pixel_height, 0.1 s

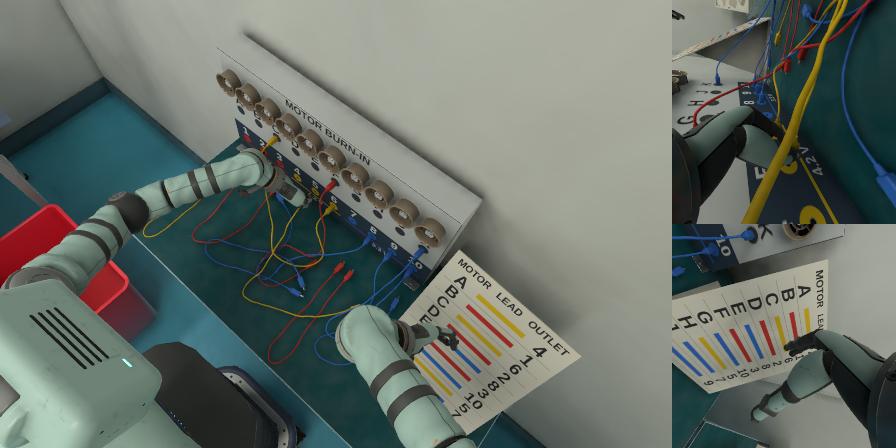R 198 790 131, 36 82 -45, 79 0 62, 81, tips 13 -10 103, 18 89 104, 3 90 105. L -42 1008 588, 38 82 43, -75 0 66, 1, tips 15 -30 104, 14 -49 106, 6 -38 53. Base. Camera 1075, 3 89 45, 100 -4 0

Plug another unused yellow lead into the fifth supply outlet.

R429359285t500500500i500500500 L305198066500501500499t503479491i503522489m500500500 B500500500
